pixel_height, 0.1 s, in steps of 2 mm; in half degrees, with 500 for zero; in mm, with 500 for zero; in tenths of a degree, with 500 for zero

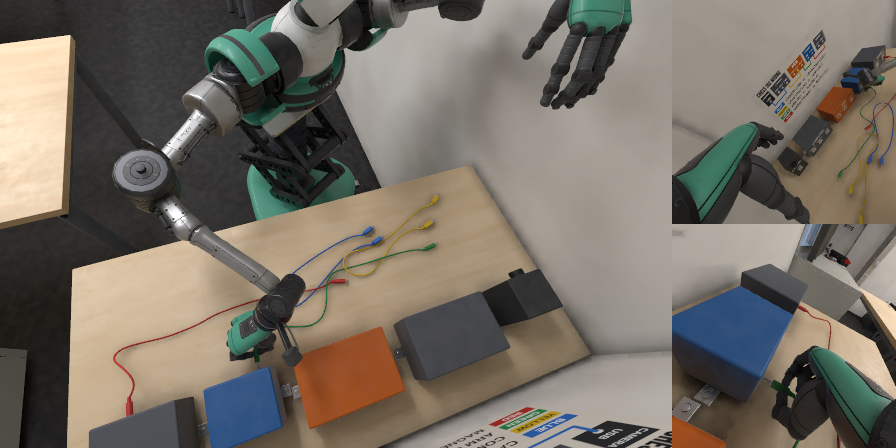R -137 745 39, 7 97 -21, -95 0 -33, 1, tips 19 35 106, 19 55 108, 6 45 63, -10 43 56, -22 42 51. L 329 296 409, -1 100 -8, 5 8 100, 96, tips 15 12 123, 21 -106 124, 4 -106 125, -13 -107 122, -28 -104 102. Base. Camera 1516, 5 90 44, 100 -6 0

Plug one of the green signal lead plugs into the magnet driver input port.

R255354386500500500499t500505498i501495497m500500501r500500500l500500500 L539073610 B500500500
